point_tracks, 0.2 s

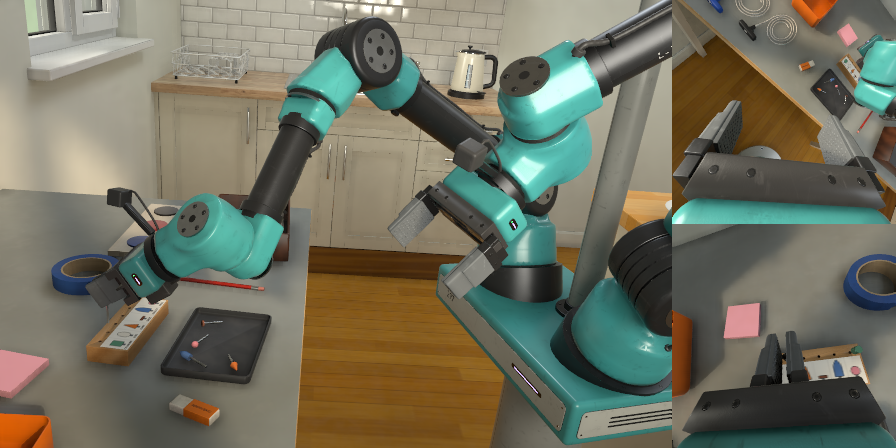R -325 92 839, -86 43 28, 12 -36 93, 9. L 105 36 679, -72 69 1, -49 -52 70, 94. Camera 509, 7 -93 -37
0: (170.2, 252.6, 0.806)
1: (98.2, 293.5, 0.826)
2: (108.1, 283.9, 0.853)
10: (504.2, 181.1, 0.678)
11: (399.4, 228.3, 0.720)
12: (459.6, 284.1, 0.639)

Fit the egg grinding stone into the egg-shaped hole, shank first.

0: (169.8, 257.7, 0.808)
1: (98.0, 298.2, 0.828)
2: (107.5, 288.8, 0.854)
10: (504.2, 181.1, 0.678)
11: (399.4, 228.3, 0.719)
12: (459.6, 284.2, 0.639)
